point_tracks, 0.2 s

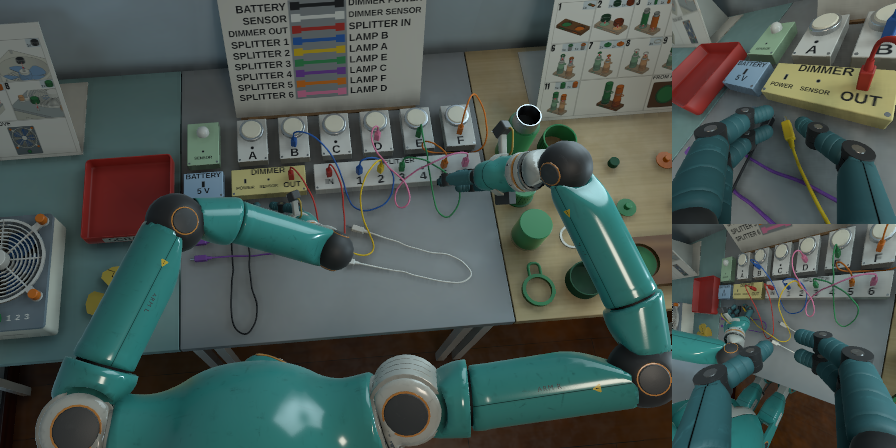R 201 -73 1093, -50 3 86, 86 -6 50, 21, tips 0 -20 146, 12 19 147, -12 18 146. L -144 -30 1335, -60 -34 72, 80 -30 52, 22, tips 0 20 145, 12 -19 147, -12 -19 146. Base. Camera 1270, 0 -37 -93
0: (504.3, 173.5, 0.989)
1: (443.5, 180.4, 1.082)
2: (462.1, 179.9, 1.103)
3: (0.000, -0.020, 0.146)
4: (0.012, 0.019, 0.147)
5: (-0.012, 0.018, 0.146)
10: (298.0, 228.1, 1.249)
11: (274.2, 205.5, 1.346)
12: (257.2, 211.3, 1.325)
13: (0.000, 0.020, 0.145)
14: (0.012, -0.019, 0.147)
15: (-0.012, -0.019, 0.146)
base: (0.000, 0.000, 0.000)

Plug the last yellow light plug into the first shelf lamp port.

0: (504.2, 173.5, 0.989)
1: (443.4, 180.4, 1.083)
2: (462.0, 179.9, 1.103)
10: (298.0, 230.0, 1.254)
11: (274.5, 207.0, 1.351)
12: (257.5, 212.9, 1.330)
14: (0.012, -0.018, 0.147)
